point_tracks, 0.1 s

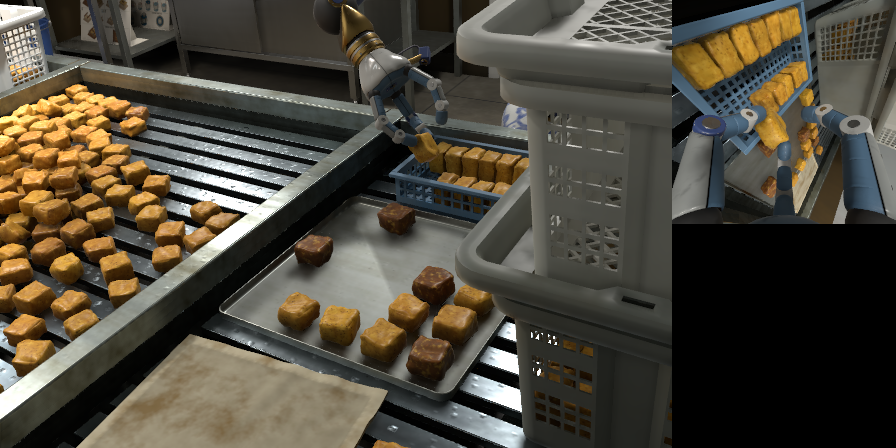R 140 -147 1148, 56 80 -21, -18 -13 -97, 47, tips 0 -31 146, 26 15 146, -27 17 146. Base. Camera 590, -10 -85 -51
0: (380.6, 71.0, 1.173)
1: (425.8, 134.4, 1.180)
2: (423.1, 123.4, 1.115)
3: (0.000, -0.031, 0.146)
4: (0.026, 0.015, 0.146)
5: (-0.027, 0.017, 0.146)
base: (0.000, 0.000, 0.000)

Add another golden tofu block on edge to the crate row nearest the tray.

0: (393.9, 66.8, 1.162)
1: (428.0, 136.4, 1.174)
2: (427.4, 130.5, 1.123)
3: (0.000, -0.029, 0.146)
4: (0.025, 0.014, 0.145)
5: (-0.025, 0.014, 0.145)
